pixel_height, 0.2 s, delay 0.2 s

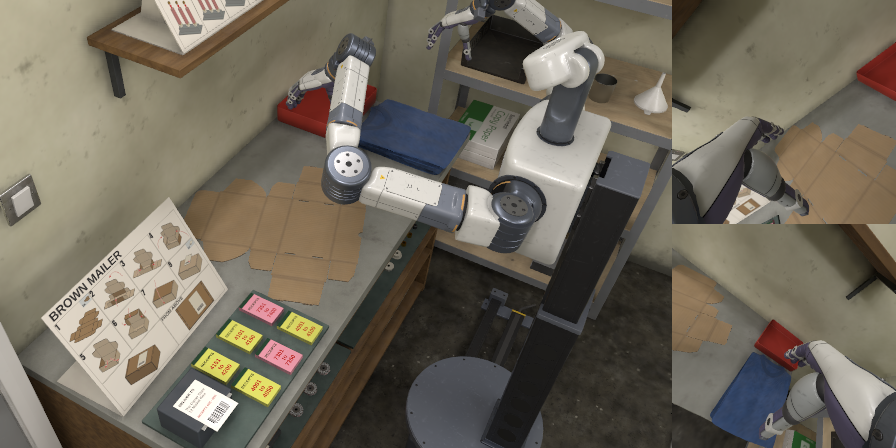R 369 923 1684, 0 100 0, -88 0 48, 96, tips 15 -12 123, 21 106 124, 4 106 125, -13 107 122, -28 104 102. L -1 949 1406, 0 100 0, 88 0 -48, 96, tips 15 12 123, 21 -106 124, 4 -106 125, -13 -107 122, -28 -104 102. Base. Camera 1346, 4 69 72, 100 -5 0

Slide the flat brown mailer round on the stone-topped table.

L316110387499509497500 B500500500
